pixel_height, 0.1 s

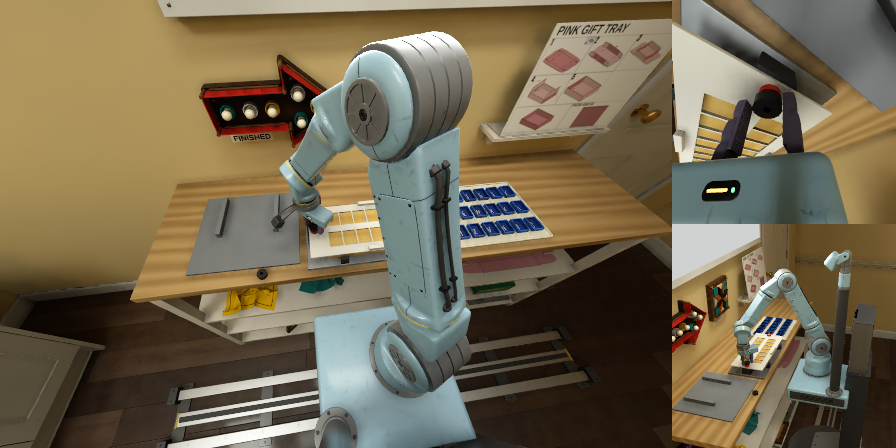R -79 537 402, 0 100 0, -81 0 59, 38. Base. Camera 614, 0 80 60, 100 0 0

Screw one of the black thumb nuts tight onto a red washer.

R308224077500442500500 B500500500
